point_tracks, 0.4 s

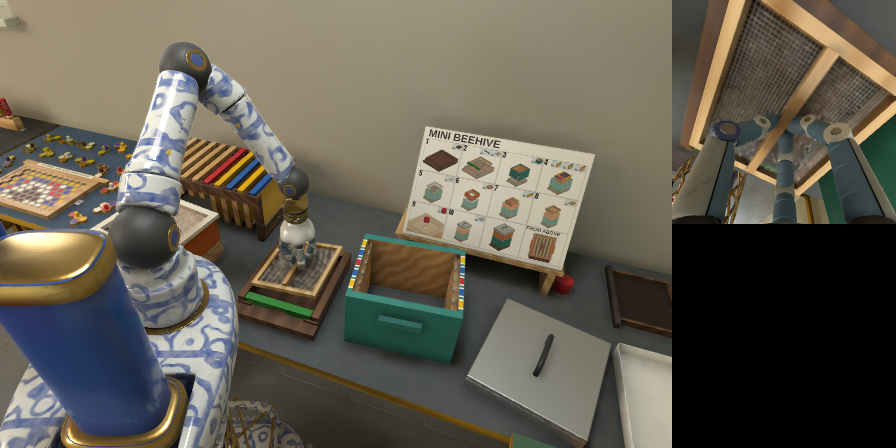R -98 100 1153, 0 78 62, 94 22 -27, 10, tips 0 -16 147, 9 8 145, -9 8 144. Base. Camera 884, 0 -78 -62
0: (296.0, 225.6, 1.078)
1: (293.5, 259.0, 1.157)
2: (303.8, 261.7, 1.149)
3: (0.000, -0.016, 0.147)
4: (0.009, 0.008, 0.145)
5: (-0.009, 0.008, 0.144)
base: (0.000, 0.000, 0.000)

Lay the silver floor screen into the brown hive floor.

0: (295.6, 227.0, 1.079)
1: (294.8, 260.9, 1.156)
2: (301.6, 262.7, 1.151)
3: (0.000, -0.007, 0.143)
4: (0.003, 0.001, 0.141)
5: (-0.005, 0.002, 0.141)
